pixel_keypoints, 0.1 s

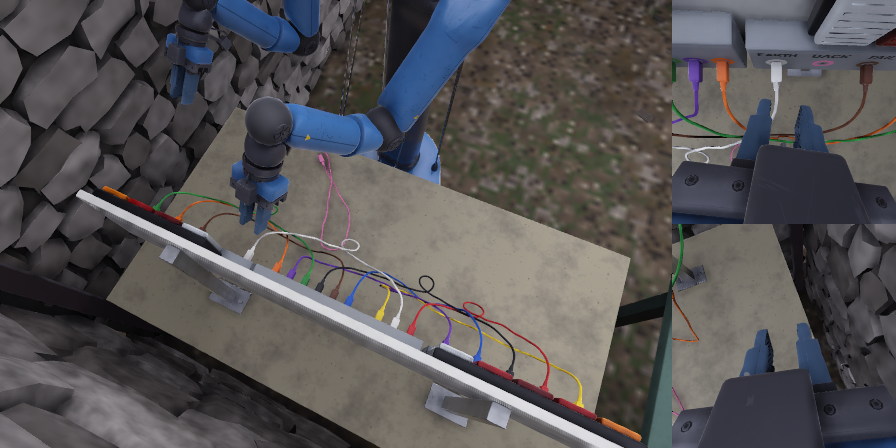R -360 -300 947, -35 79 51, -81 -53 26, 26. L -161 -5 793, -24 71 66, -82 -52 26, 27. Base. Camera 1042, -5 -37 -93

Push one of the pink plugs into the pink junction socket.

R355230500 L444407561424460561435480561 B500500500
